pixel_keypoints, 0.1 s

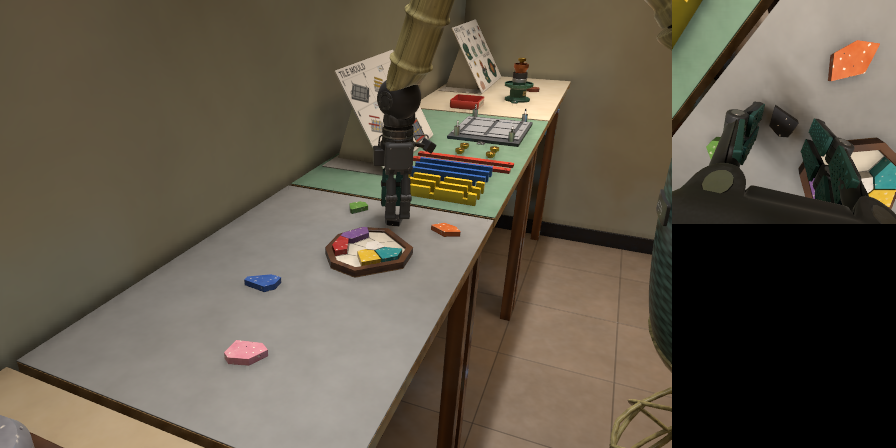R 127 -40 1223, 1 91 42, 4 42 -91, 61. Camera 517, -1 -91 -42

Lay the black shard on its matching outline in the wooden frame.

R559398504555467501559488507
